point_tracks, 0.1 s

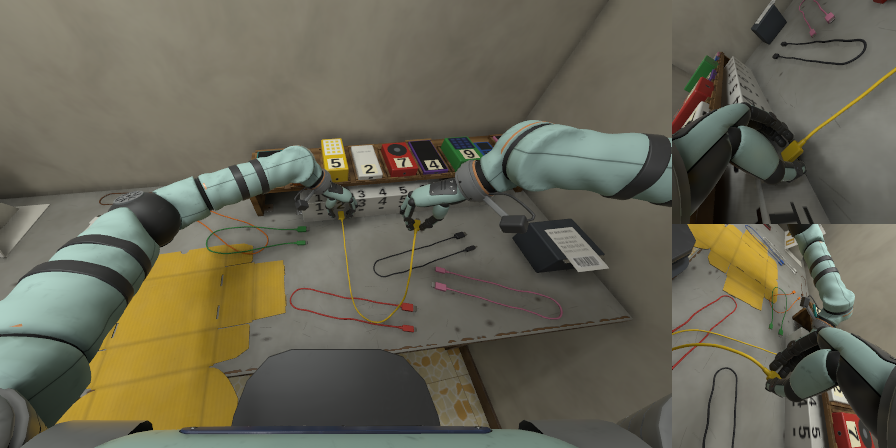R 158 0 440, 0 59 81, -94 -27 20, 8, tips 13 27 105, 21 47 105, 6 48 105. L 13 -28 635, 0 59 81, -99 10 -7, 29, tips 13 -19 104, 20 -60 105, 6 -61 105. Base. Head 0 48. Camera 539, 0 -59 -81
0: (438.0, 176.9, 0.343)
1: (422.7, 225.0, 0.437)
2: (408.3, 221.2, 0.443)
3: (0.013, 0.027, 0.105)
4: (0.021, 0.047, 0.105)
5: (0.006, 0.048, 0.105)
10: (340.3, 181.9, 0.538)
11: (331.0, 213.9, 0.634)
12: (348.3, 212.3, 0.637)
13: (0.013, -0.019, 0.104)
14: (0.020, -0.060, 0.105)
15: (0.006, -0.061, 0.105)
base: (0.000, 0.000, 0.000)
head: (-0.001, 0.839)

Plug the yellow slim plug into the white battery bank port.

0: (432.4, 172.6, 0.350)
1: (416.4, 220.3, 0.445)
2: (406.2, 218.0, 0.448)
3: (0.015, 0.045, 0.099)
4: (0.018, 0.039, 0.102)
5: (0.005, 0.040, 0.102)
10: (341.0, 178.3, 0.515)
11: (331.3, 212.1, 0.610)
12: (349.0, 210.5, 0.613)
13: (0.014, -0.018, 0.104)
15: (0.006, -0.060, 0.105)
